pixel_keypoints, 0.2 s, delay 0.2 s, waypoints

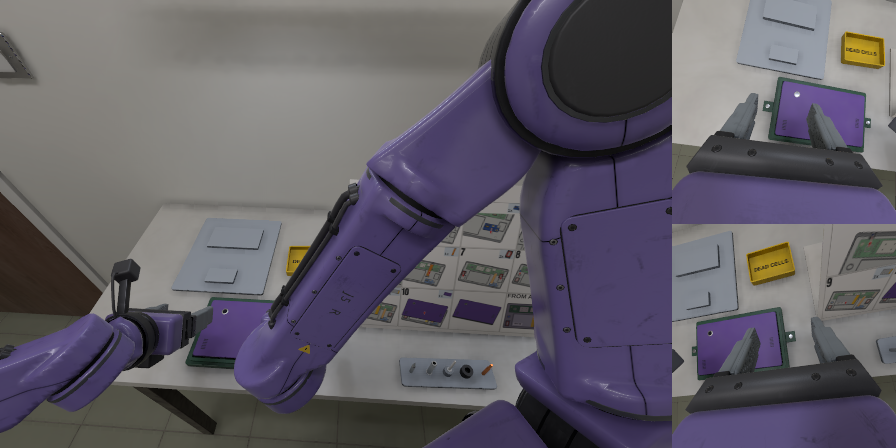R -52 158 527, 2 7 100, 100 5 -3, 73. L -263 157 530, 3 6 100, 100 5 -3, 70. Base. Head -26 46. Camera 601, 0 -70 -72

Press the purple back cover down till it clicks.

R470662433446628450514634447 L279664426368634442300628444 B500500500
